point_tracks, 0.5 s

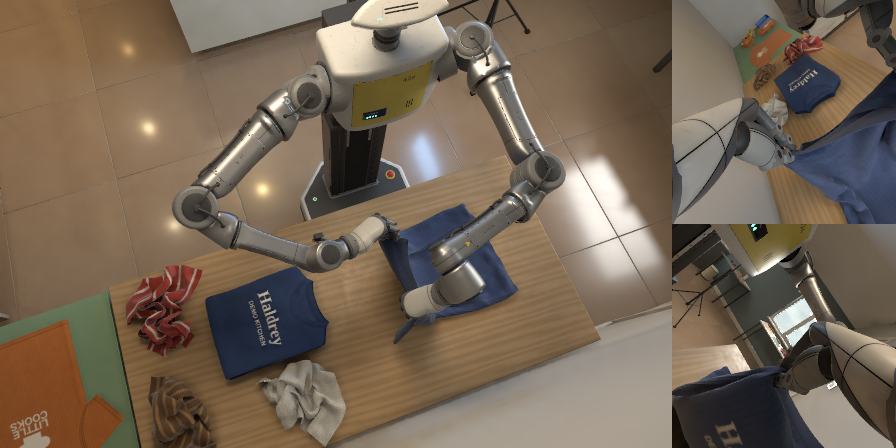R 147 26 1372, 60 19 78, 57 -78 -25, 0, tips 17 41 136, 24 55 136, 7 53 136, -11 51 132. L 213 210 1308, 17 27 95, 93 -35 -6, 0, tips 17 -41 135, 26 -54 136, 7 -54 136, -11 -51 132. Base. Camera 2459, 0 -33 -94
0: (364.0, 224.2, 1.279)
1: (385.7, 235.0, 1.375)
2: (390.0, 229.4, 1.370)
3: (0.017, 0.041, 0.136)
4: (0.024, 0.055, 0.136)
5: (0.007, 0.053, 0.136)
6: (-0.011, 0.051, 0.132)
10: (414.6, 296.2, 1.194)
11: (418.7, 300.9, 1.308)
12: (411.6, 303.4, 1.309)
13: (0.017, -0.041, 0.135)
14: (0.026, -0.054, 0.136)
15: (0.007, -0.054, 0.136)
16: (-0.011, -0.051, 0.132)
base: (0.000, 0.000, 0.000)

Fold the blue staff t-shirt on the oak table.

0: (365.8, 223.7, 1.279)
1: (387.2, 234.6, 1.375)
2: (391.5, 229.0, 1.370)
3: (0.020, 0.068, 0.125)
4: (0.021, 0.039, 0.130)
5: (0.006, 0.045, 0.132)
10: (416.5, 295.7, 1.195)
11: (420.4, 300.4, 1.308)
12: (413.0, 303.1, 1.309)
13: (0.020, -0.067, 0.125)
14: (0.022, -0.041, 0.131)
15: (0.006, -0.045, 0.132)
16: (-0.011, -0.052, 0.132)
base: (0.000, -0.004, -0.001)
